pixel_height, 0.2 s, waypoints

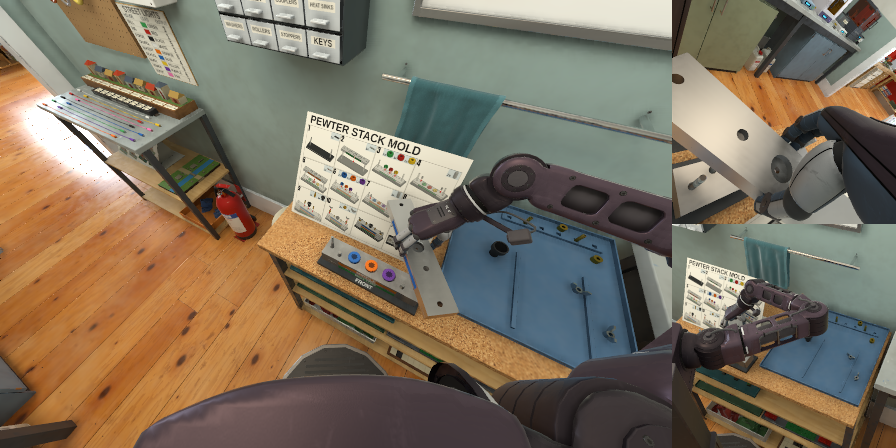R 166 404 222, -1 100 0, -99 -1 -11, 50, tips 13 9 105, 20 72 105, 6 72 105, -8 35 47, -18 35 43. Base. Camera 581, 0 82 57, 100 0 0

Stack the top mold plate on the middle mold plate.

R408247172500481500485t502531493i499485498m499484496r500500500l500500500 B500500500
